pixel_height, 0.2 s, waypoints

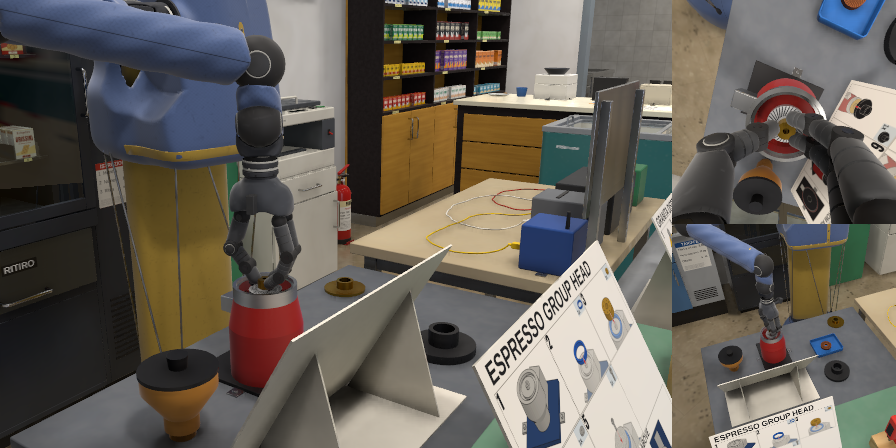R -126 400 1070, 0 100 1, 96 0 -27, 9, tips 0 -17 175, 15 12 177, -15 17 177. Base. Camera 588, 0 28 96, 100 0 0

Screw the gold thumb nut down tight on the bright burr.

R264274189500549500491t500539476i500471485m500467483 B500500500
